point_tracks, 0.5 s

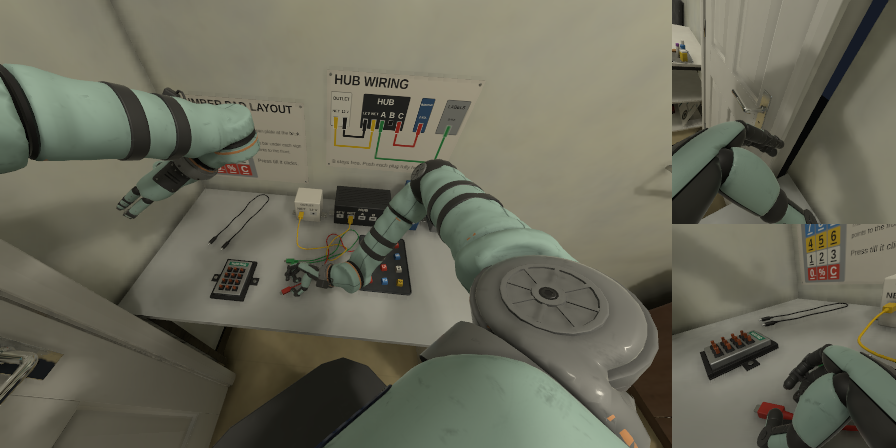R -136 179 643, -72 67 17, -49 -66 57, 15, tips 14 20 90, 14 59 92, 5 37 63. L -337 -66 399, -76 -2 65, 39 -81 43, 81, tips 13 10 103, 18 -89 104, 3 -90 105. Base. Head -32 44. Camera 622, 4 -67 -74
0: (317.0, 258.2, 0.623)
1: (289.7, 290.3, 0.633)
2: (285.3, 280.3, 0.653)
3: (0.014, 0.020, 0.090)
4: (0.014, 0.059, 0.092)
5: (0.005, 0.037, 0.063)
10: (163.5, 178.0, 0.321)
11: (166.4, 165.9, 0.421)
12: (123.8, 207.9, 0.378)
13: (0.013, 0.010, 0.103)
14: (0.018, -0.089, 0.104)
15: (0.003, -0.090, 0.105)
base: (0.000, 0.000, 0.000)
head: (-0.558, 0.776)

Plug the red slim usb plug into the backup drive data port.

0: (313.8, 263.6, 0.632)
1: (287.2, 295.3, 0.642)
2: (282.8, 285.3, 0.662)
10: (163.6, 177.9, 0.321)
11: (166.5, 165.9, 0.421)
12: (123.9, 207.8, 0.378)
15: (0.003, -0.089, 0.105)
